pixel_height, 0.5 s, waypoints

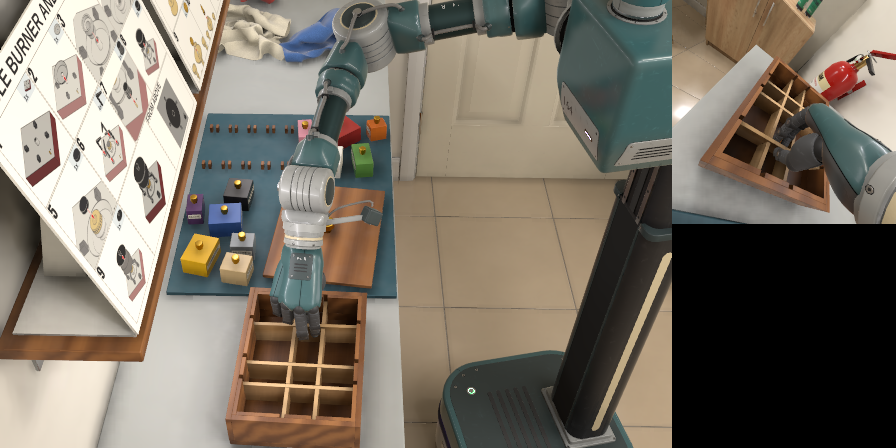R -44 988 783, -2 100 -2, -11 -2 -99, 4, tips 16 36 124, 25 55 126, 8 56 126, -9 40 59, -21 37 58. Base. Camera 1043, 0 70 72, 100 0 0

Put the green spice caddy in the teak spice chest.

R315282104500491499516t500493499i499510499m499509499r500499504l500501501 B500500500
